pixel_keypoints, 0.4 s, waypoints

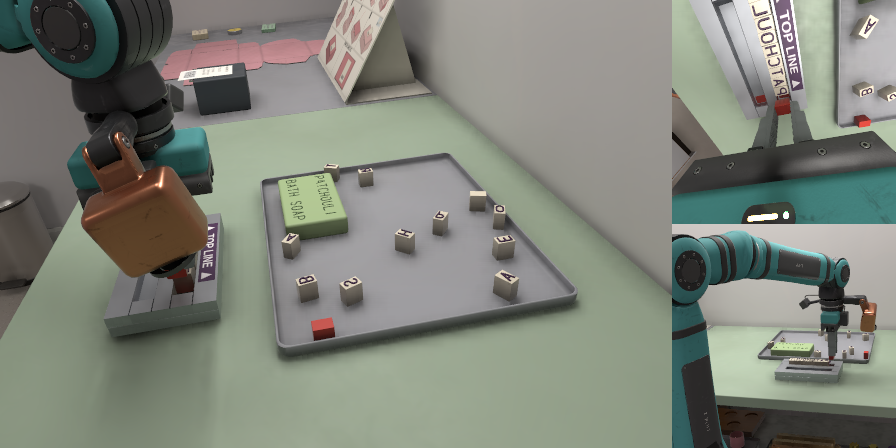R -163 32 499, 7 85 52, 98 -15 11, 19. Camera 349, -8 -85 -52

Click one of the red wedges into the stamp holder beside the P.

R310411529332573527352568523
